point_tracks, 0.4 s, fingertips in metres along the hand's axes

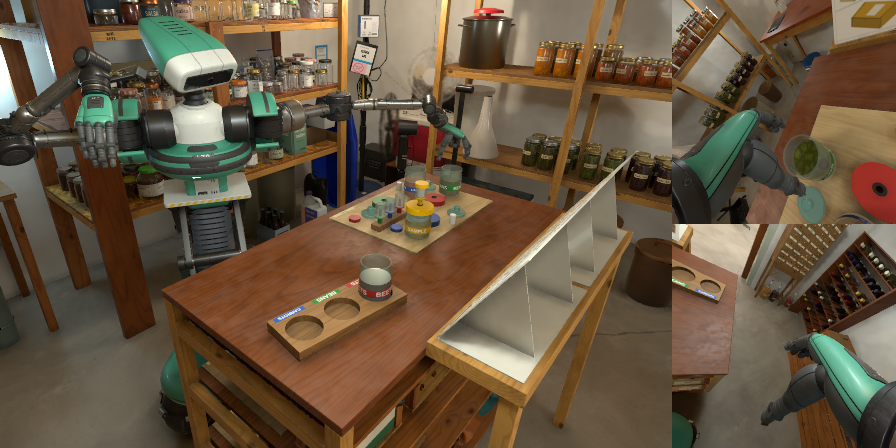R -528 -164 1051, -1 90 44, 32 43 -85, 96, tips 15 -12 123, 21 106 124, 4 106 125, -13 107 122, -28 104 102. L 444 -255 1694, 0 89 46, -99 6 -11, 92, tips 15 7 124, 24 -100 126, 6 -100 125, -10 -40 66, -22 -39 59. Base. Camera 686, 0 -89 -45
0: (99.9, 101.9, 0.997)
1: (113.9, 146.7, 1.100)
2: (108.5, 161.2, 1.002)
3 thumb: (0.015, -0.012, 0.123)
4 index: (0.021, 0.106, 0.124)
5 middle: (0.004, 0.106, 0.125)
6 ring: (-0.013, 0.107, 0.122)
7 little: (-0.028, 0.104, 0.102)
10: (455.6, 124.5, 1.639)
11: (437.7, 156.5, 1.687)
12: (466.0, 155.1, 1.700)
13 thumb: (0.015, 0.007, 0.124)
14 index: (0.024, -0.100, 0.126)
15 middle: (0.006, -0.100, 0.125)
16 ring: (-0.010, -0.040, 0.066)
17 little: (-0.022, -0.039, 0.059)
base: (0.000, 0.000, 0.000)

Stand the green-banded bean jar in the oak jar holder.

0: (99.9, 101.9, 0.997)
1: (113.9, 146.7, 1.100)
2: (108.4, 161.1, 1.002)
10: (455.4, 126.4, 1.642)
11: (437.6, 158.2, 1.690)
12: (465.9, 156.9, 1.703)
16 ring: (-0.010, -0.040, 0.065)
17 little: (-0.021, -0.039, 0.059)
